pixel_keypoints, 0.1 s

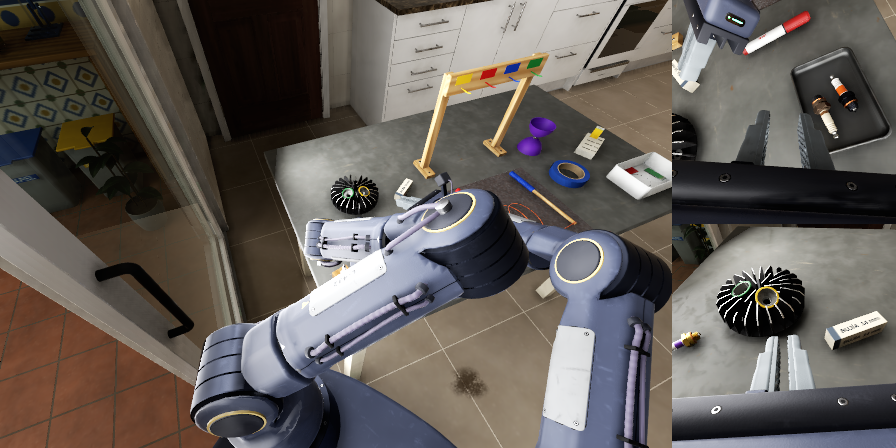R 186 -62 870, -56 -24 80, 77 -49 39, 7. L 119 57 767, 65 12 76, 14 96 -26, 26. Camera 1532, -1 -62 -78

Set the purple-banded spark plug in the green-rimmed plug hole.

R600478500561470498570461502 L512514514535540527539513516
